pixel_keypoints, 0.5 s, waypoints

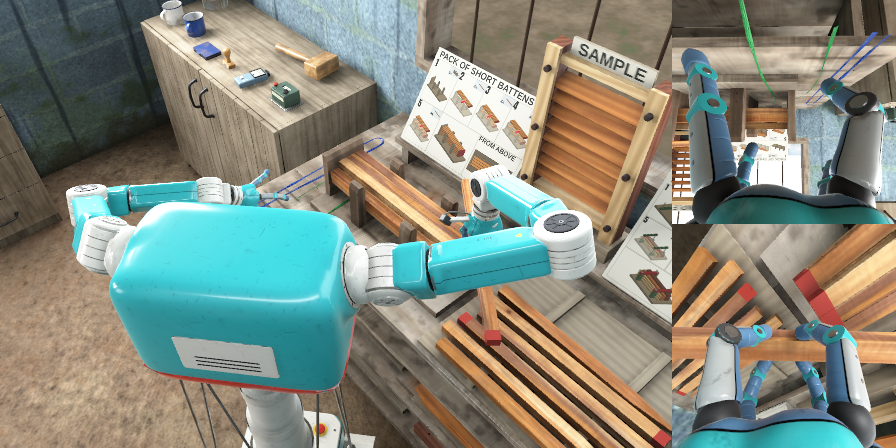R 340 62 1440, 5 70 71, 72 -52 46, 42, tips 0 -26 121, 25 0 121, 0 29 122, -28 0 122. L -184 -60 1706, 65 9 75, -75 20 63, 100, tips 0 57 123, 90 0 114, 0 -57 123, -90 0 114. Base. Camera 2093, -6 -70 -71

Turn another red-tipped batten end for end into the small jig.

R585420578581483573584464574t500509496i485496493m504487496r513496495 L402459500421473499448460502t500500500i504500496m500500500r496500497 B500500500
